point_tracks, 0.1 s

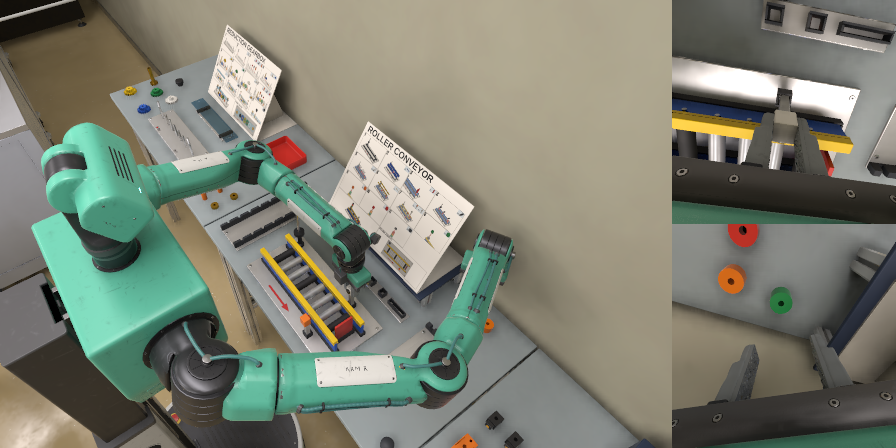R 384 157 1274, 9 49 86, -92 -30 27, 54. L 42 178 1298, 3 63 77, 58 62 -53, 21. Base. Camera 1217, -1 -64 -77
0: (485.3, 262.5, 1.170)
1: (491.0, 285.9, 1.264)
2: (463.7, 276.8, 1.284)
10: (350.3, 262.9, 1.206)
11: (354.9, 292.9, 1.288)
12: (345.9, 282.6, 1.309)
base: (0.000, 0.000, 0.000)

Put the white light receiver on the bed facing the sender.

0: (485.4, 262.6, 1.170)
1: (491.0, 285.9, 1.264)
2: (463.7, 276.9, 1.284)
10: (350.5, 264.6, 1.212)
11: (352.7, 291.8, 1.299)
12: (348.3, 286.8, 1.310)
